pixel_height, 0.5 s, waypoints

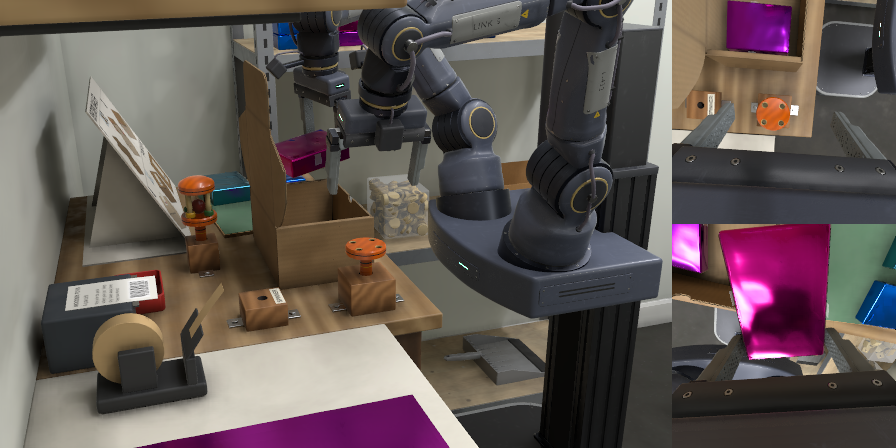R -28 298 1304, 4 99 15, -60 -10 79, 91. L 46 290 982, -9 94 33, 96 0 27, 110. Base. Camera 479, -1 34 94, 100 3 0

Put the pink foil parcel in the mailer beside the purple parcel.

R316150175504539502479 L373179189 B500500500
